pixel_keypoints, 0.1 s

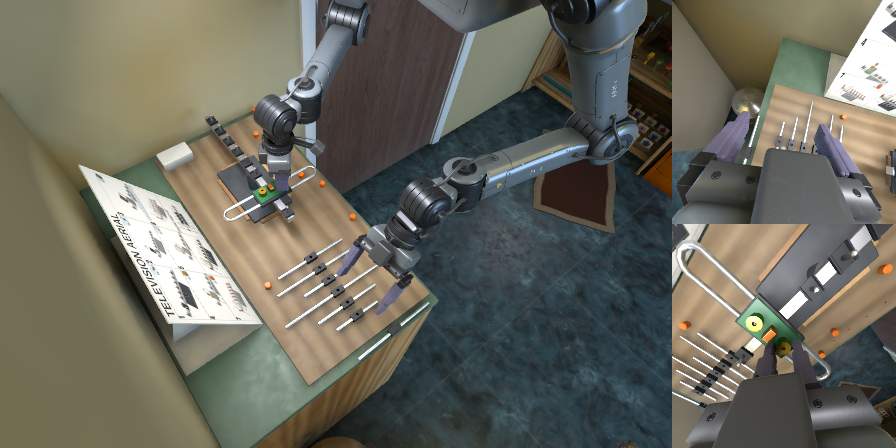R -130 -105 1044, -4 54 84, -5 -84 54, 25. L 51 123 825, -50 77 39, -68 -63 38, 94. Base. Camera 967, 4 -54 -84

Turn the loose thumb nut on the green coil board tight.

R441382501448443503442423500 L560524500 B500500500
